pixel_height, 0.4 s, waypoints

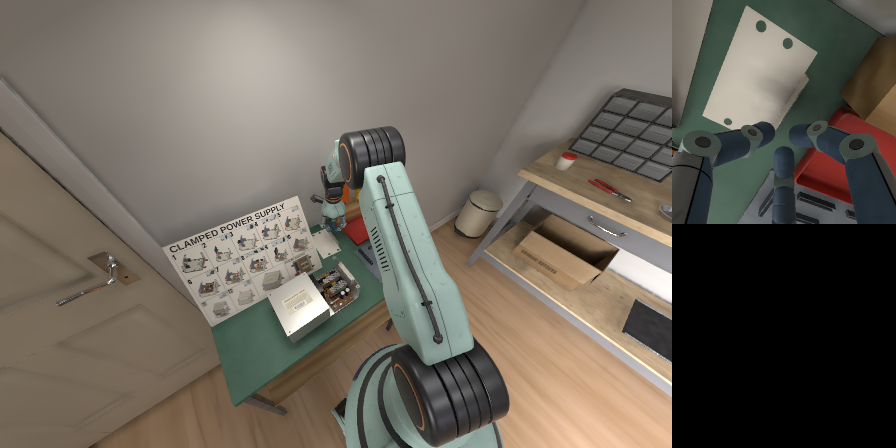R -10 688 626, 0 100 -2, 86 1 51, 14, tips 0 -17 145, 12 7 145, -12 7 145. Base. Camera 769, 0 73 68, 100 0 0

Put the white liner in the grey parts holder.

R333227074502500499507t500500501i504502502m496502502 B500500500
